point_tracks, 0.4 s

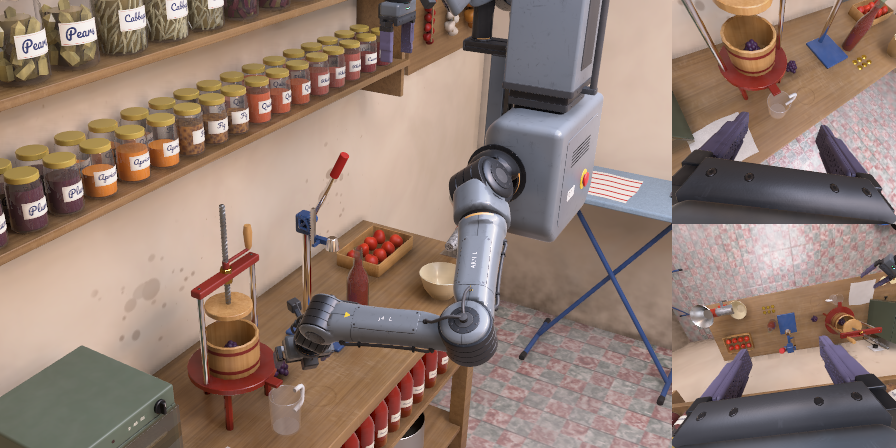R 147 -416 1978, 0 90 44, -52 38 -77, 94. L -81 300 1836, -18 39 90, 96 -12 25, 94. Base. Camera 2267, 0 -90 -44
0: (397.5, 0.7, 1.925)
1: (406.5, 46.2, 2.022)
2: (384.6, 56.3, 1.934)
10: (307.4, 342.9, 1.728)
11: (323.6, 352.4, 1.850)
12: (274.2, 360.6, 1.822)
base: (0.000, 0.000, 0.000)

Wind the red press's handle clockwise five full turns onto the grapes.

0: (397.5, 0.6, 1.925)
1: (406.5, 46.1, 2.021)
2: (384.6, 56.3, 1.934)
10: (307.3, 342.8, 1.727)
11: (323.6, 352.3, 1.850)
12: (274.2, 360.5, 1.822)
base: (0.039, 0.074, 0.000)
